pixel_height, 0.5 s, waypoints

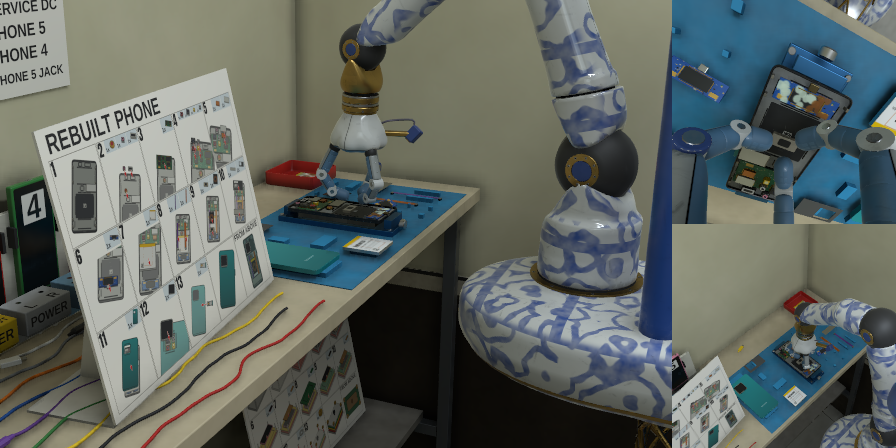R 34 434 1470, -3 100 2, -51 0 -86, 24, tips 0 -20 132, 17 10 133, -17 9 133. Base. Camera 477, 0 31 95, 100 0 0

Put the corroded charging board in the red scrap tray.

R375199048502540517501t500500501i500500500m500500500 B500500500
